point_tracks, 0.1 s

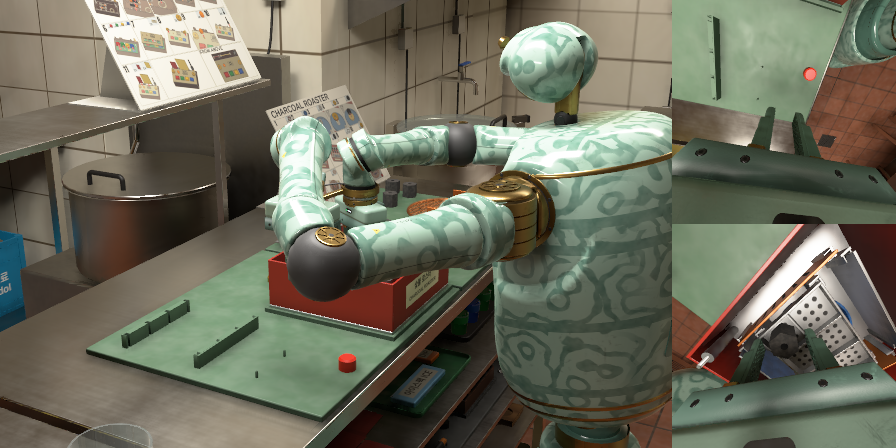R 45 73 1659, 0 95 32, -52 -28 81, 57. L -51 80 1409, 1 95 32, 87 15 -46, 25. Base. Camera 1567, -1 -95 -32
0: (359.2, 200.6, 1.620)
1: (370.2, 268.5, 1.627)
2: (348.1, 255.7, 1.690)
10: (301.1, 201.0, 1.371)
11: (315.0, 275.8, 1.399)
12: (290.4, 270.7, 1.420)
base: (0.000, 0.000, 0.000)

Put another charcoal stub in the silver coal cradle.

0: (359.6, 189.6, 1.613)
1: (370.5, 257.8, 1.621)
2: (348.3, 245.3, 1.683)
10: (301.3, 201.0, 1.371)
11: (315.1, 275.8, 1.399)
12: (290.5, 270.7, 1.420)
